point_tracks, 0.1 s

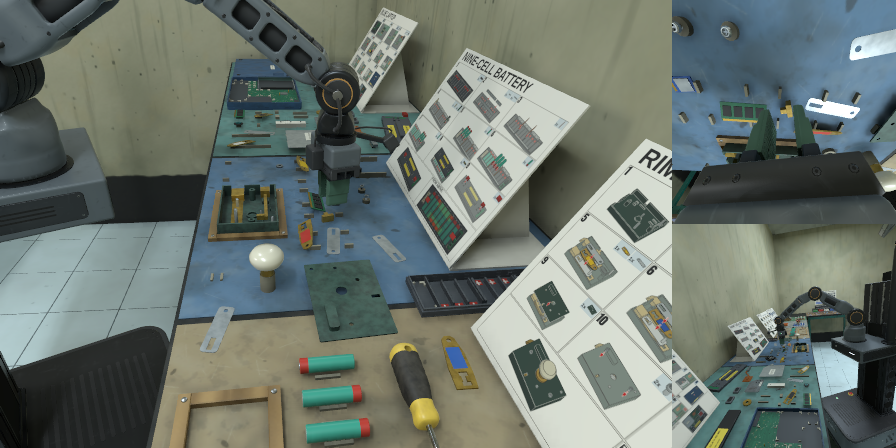R -6 -55 814, -5 86 51, 40 49 -77, 24. Base. Camera 1225, 4 -86 -51
0: (334.9, 128.3, 0.753)
1: (327.0, 187.1, 0.831)
2: (336.8, 197.8, 0.797)
base: (0.000, 0.000, 0.000)

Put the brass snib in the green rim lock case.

0: (330.7, 138.2, 0.757)
1: (323.2, 195.8, 0.836)
2: (332.8, 206.7, 0.802)
